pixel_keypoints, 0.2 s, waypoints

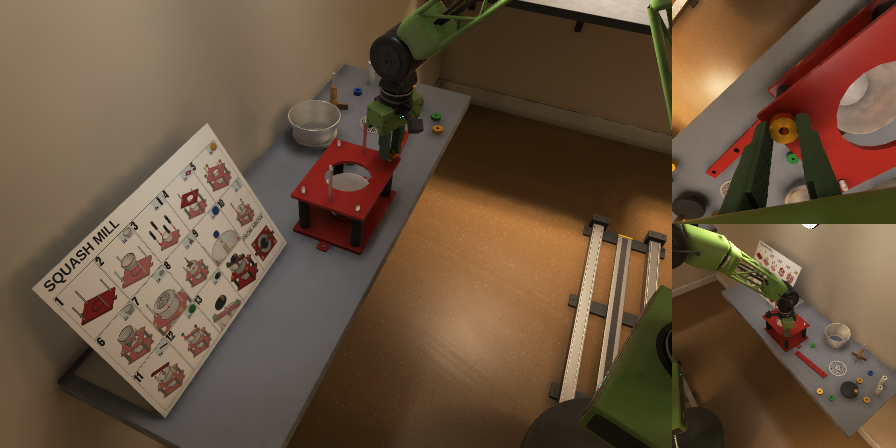R 115 -148 1162, -1 70 72, -77 45 -45, 25. Base. Camera 855, 1 -70 -72

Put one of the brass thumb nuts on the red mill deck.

R557330504556396499549402509
